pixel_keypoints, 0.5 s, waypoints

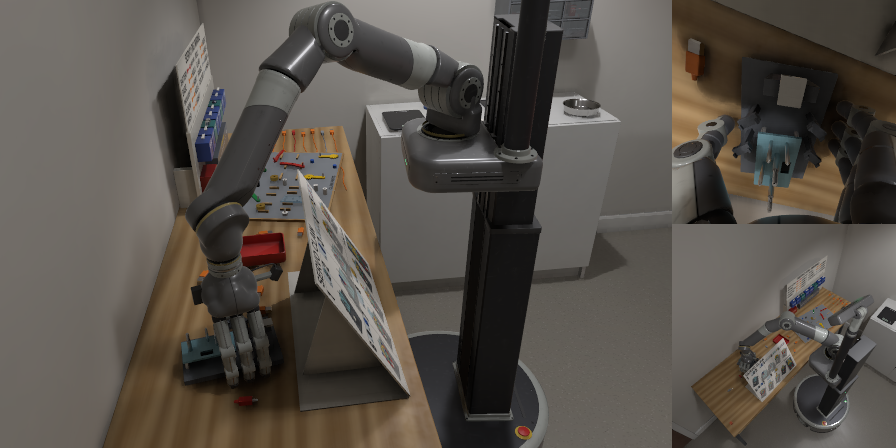R -188 231 1069, 4 87 49, 39 44 -81, 135, tips 0 -80 176, 30 78 178, 0 78 178, -30 79 178. Base. Camera 1611, -4 -87 -50

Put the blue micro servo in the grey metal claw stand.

R389556464388603466407672467t500502501i500499501m500498501r500500501 B500500500
